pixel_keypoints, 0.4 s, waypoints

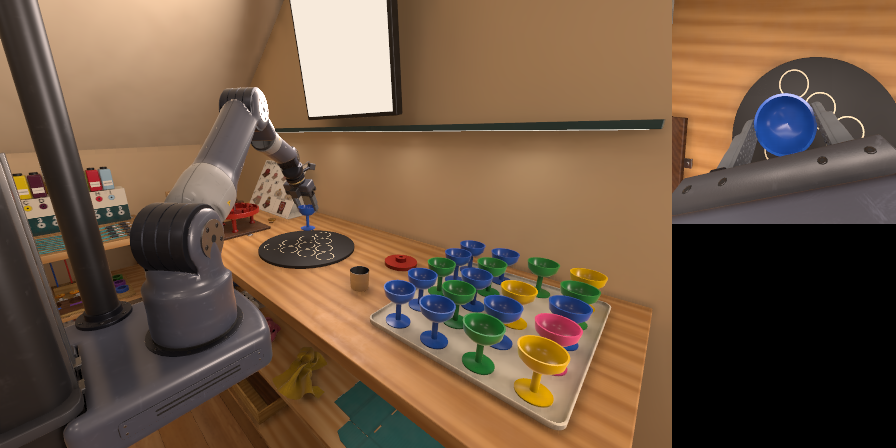R -114 -69 1195, 24 72 66, 88 12 -46, 69. Base. Camera 445, -2 -95 -30

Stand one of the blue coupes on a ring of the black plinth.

R459447514460481511477483517 B500500500
